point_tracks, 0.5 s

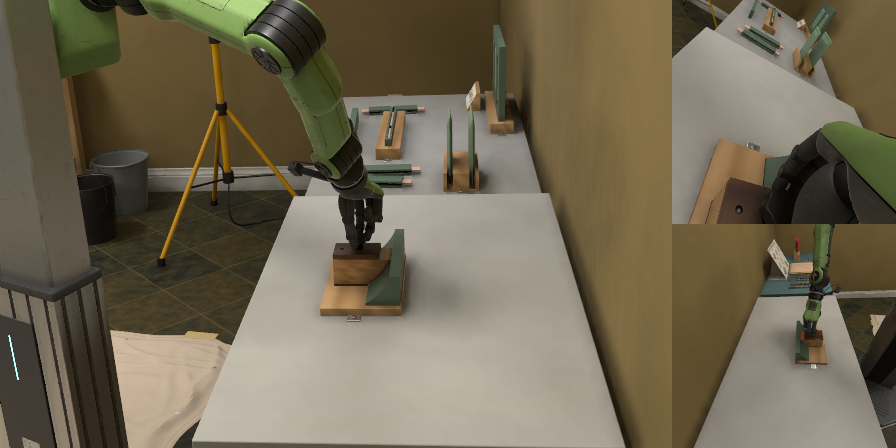R 42 24 1743, 5 93 36, 42 -35 83, 27, tips 14 26 124, 24 68 125, 7 67 125, -10 40 61. Base. Camera 771, -5 -93 -37
0: (354.9, 173.9, 1.699)
1: (352.5, 240.6, 1.723)
2: (362.9, 231.3, 1.762)
3: (0.014, 0.026, 0.124)
4: (0.024, 0.068, 0.125)
5: (0.007, 0.067, 0.125)
6: (-0.010, 0.040, 0.061)
base: (0.000, 0.000, 0.000)

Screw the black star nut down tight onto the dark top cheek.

0: (353.8, 174.1, 1.698)
1: (349.2, 236.9, 1.741)
2: (366.5, 234.9, 1.744)
3: (0.017, 0.039, 0.121)
4: (0.023, 0.061, 0.123)
5: (0.006, 0.060, 0.123)
6: (-0.010, 0.041, 0.057)
